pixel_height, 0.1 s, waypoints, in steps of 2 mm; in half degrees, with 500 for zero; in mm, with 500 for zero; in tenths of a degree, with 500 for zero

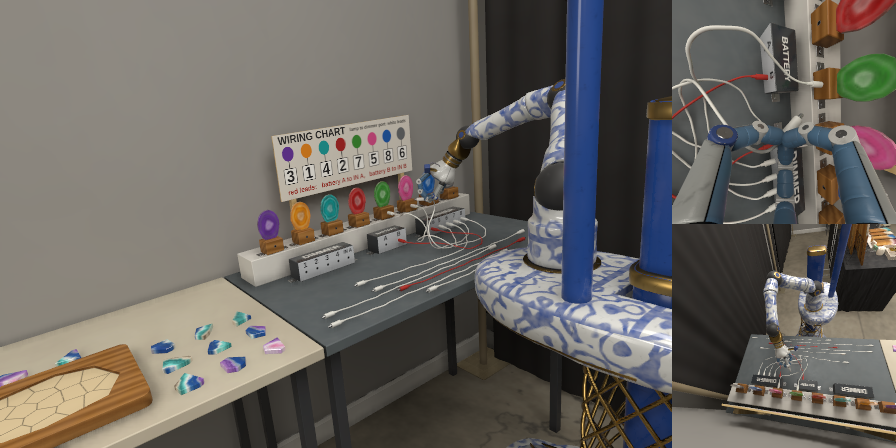R 266 368 1544, -55 80 25, 0 -30 95, 0, tips 0 -8 133, 5 3 130, -8 7 134. Base. Camera 1347, -3 26 96, 99 11 0

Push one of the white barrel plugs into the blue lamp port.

R430195490501514500506t500516487i485491486m520486480 B501500500
